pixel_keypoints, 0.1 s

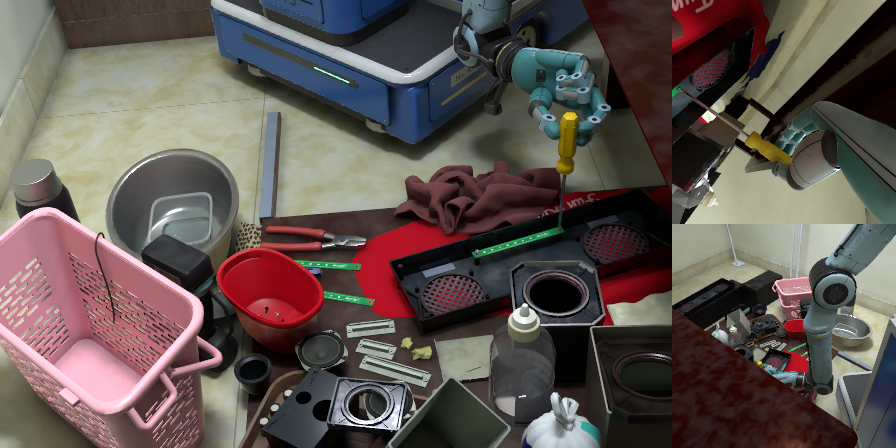R 330 -133 1299, -13 64 -75, 99 3 -14, 16, tips 17 39 147, 27 73 149, 8 73 149, -12 52 66, -26 49 61. Camera 1002, -10 -75 -65

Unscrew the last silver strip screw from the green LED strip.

R701297504720364501734360506t507531488i498483494m499485493r500500500l501499501
